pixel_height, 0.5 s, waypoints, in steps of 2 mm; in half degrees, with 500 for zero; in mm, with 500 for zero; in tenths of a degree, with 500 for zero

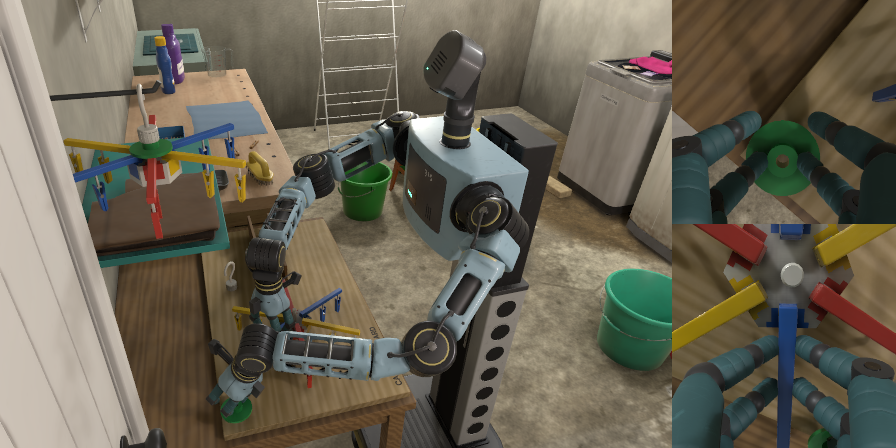R -135 861 864, 1 100 -1, 74 -1 -67, 7, tips 19 -9 131, 19 14 131, -19 12 131, -19 -11 131. L -207 892 704, -34 91 23, 57 0 82, 33, tips 19 25 131, 19 -24 131, -19 -20 133, -19 18 133. Base. Camera 1750, 1 54 84, 100 -1 0

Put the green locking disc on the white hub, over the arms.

R270319458499513501545t500476500i500521500m500522500r500478500 L230396429500500500500t500500500i500500500m500508498r500492497 B500500500
